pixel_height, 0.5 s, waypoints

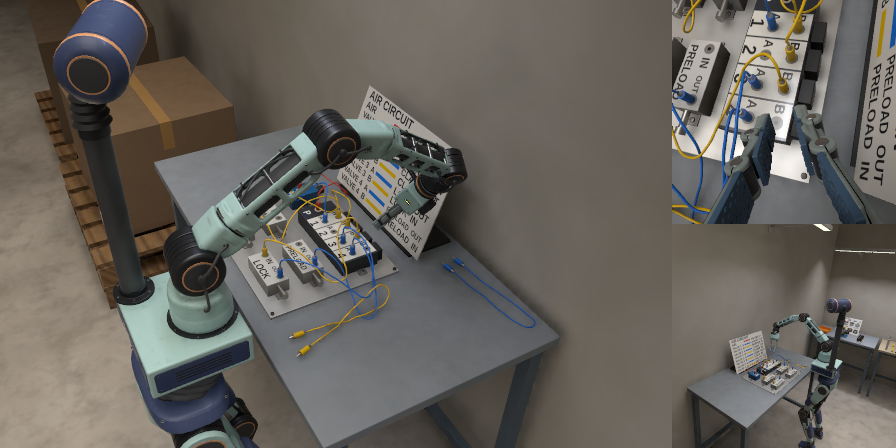R 131 1016 1343, -48 80 35, 59 1 81, 23. Base. Camera 1161, 0 61 79, 100 -1 0

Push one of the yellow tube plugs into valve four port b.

R370223196465560473505
